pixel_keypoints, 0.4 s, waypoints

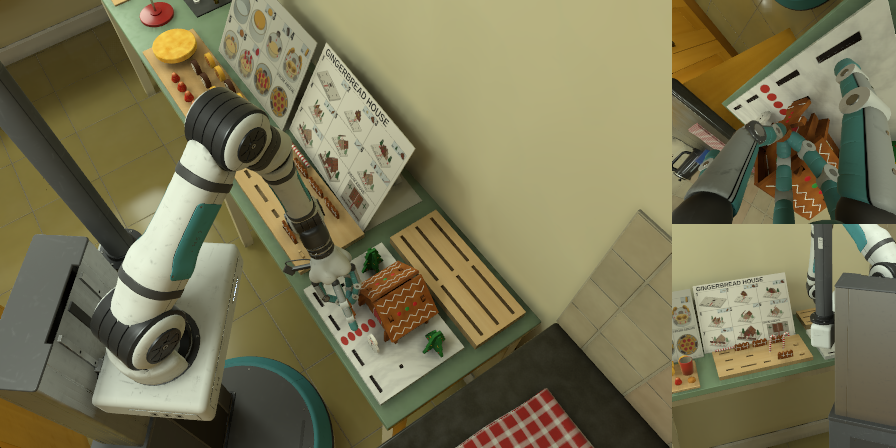R 24 176 1368, 36 78 51, 83 -52 20, 4, tips 0 -9 147, 90 -29 145, 6 9 147, -6 8 147, -91 -29 145. Base. Camera 1370, -6 -50 -86

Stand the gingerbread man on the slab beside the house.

R491556505506615505513609504t500511493i500500500m493490493r506490494l500500500 B501500500
